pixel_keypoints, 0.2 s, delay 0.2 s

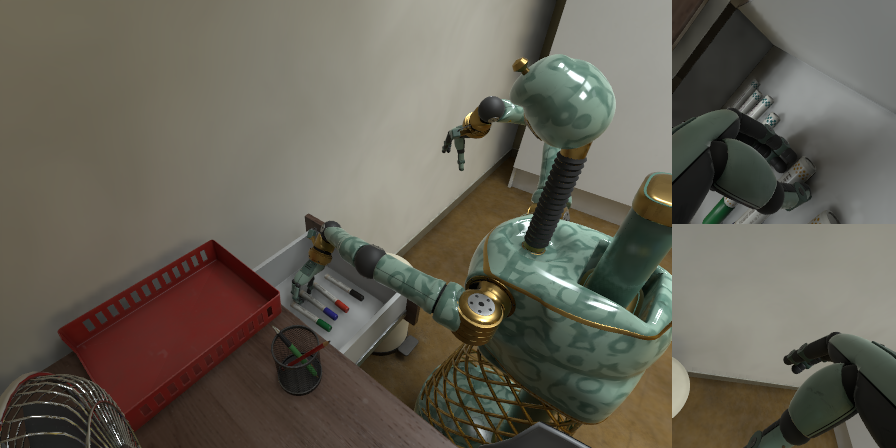R 322 -181 1011, 3 77 64, -19 -62 76, 81, tips 13 -10 103, 18 89 104, 3 90 105. L -88 197 1029, -1 79 61, 67 -45 59, 22, tips 13 -23 105, 18 -57 105, 3 -57 105. Camera 819, -3 -77 -64

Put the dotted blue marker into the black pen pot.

R624338500 L466557500470600494465607506t500493500i500508500m500509500
